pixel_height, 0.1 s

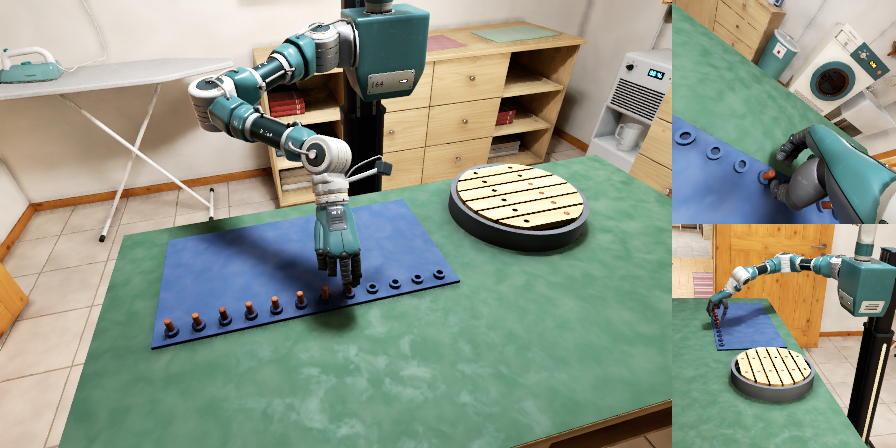R 0 518 520, 0 100 0, 15 0 -99, 27, tips 15 26 124, 23 68 126, 6 67 125, -9 40 66, -21 39 60. Base. Camera 586, -2 61 79, 100 4 0

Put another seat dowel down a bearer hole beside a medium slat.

R346275062500500500500t500500500i501501500m500500500r500500500l500500500
